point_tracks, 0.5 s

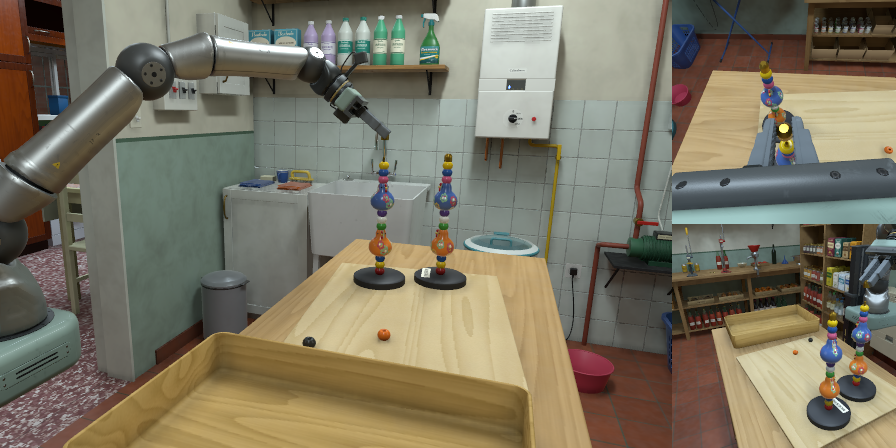R 108 -207 1096, 75 67 3, -16 22 -96, 17. Camera 406, 2 -97 -22
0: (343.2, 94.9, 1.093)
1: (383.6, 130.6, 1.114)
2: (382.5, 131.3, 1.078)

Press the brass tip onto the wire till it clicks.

0: (343.0, 112.4, 1.102)
1: (382.9, 147.7, 1.114)
2: (382.3, 148.3, 1.095)
